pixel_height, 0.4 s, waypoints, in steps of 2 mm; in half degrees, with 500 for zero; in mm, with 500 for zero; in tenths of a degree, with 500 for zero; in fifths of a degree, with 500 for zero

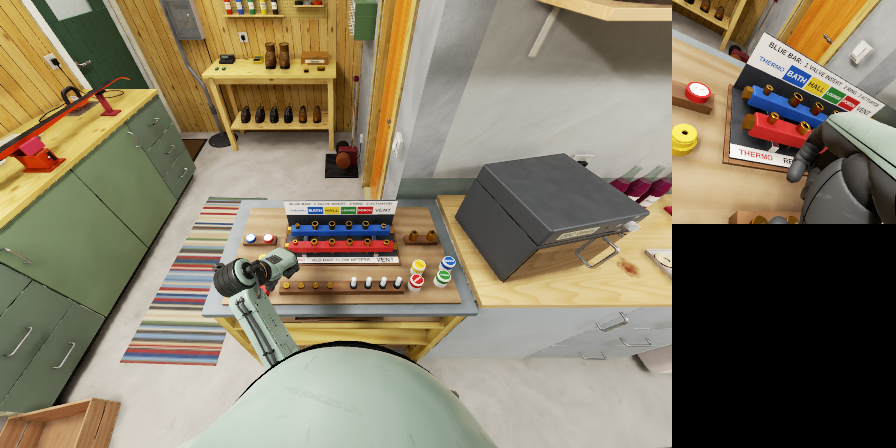R -175 714 398, 3 100 5, 49 -6 87, 24, tips 22 26 129, 22 86 130, 8 53 90, -13 48 80. Base. Head 7 49. Camera 1703, 0 75 66, 100 0 0

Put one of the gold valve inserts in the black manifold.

R282278485500500500499t500500500i500499500m500500500r500501500 B500500500 E500500
